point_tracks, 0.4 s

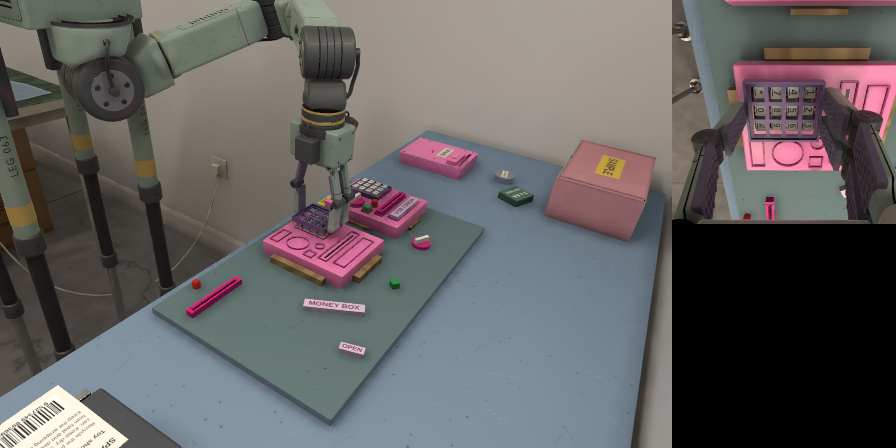R -28 -22 771, -6 85 52, 83 34 -45, 64. Base. Camera 451, 6 -85 -52
0: (321.2, 139.5, 0.708)
1: (297.3, 201.1, 0.790)
2: (339.1, 217.9, 0.752)
base: (0.000, 0.000, 0.000)

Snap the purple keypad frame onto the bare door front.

0: (320.9, 143.5, 0.711)
1: (299.2, 205.5, 0.790)
2: (336.5, 220.3, 0.757)
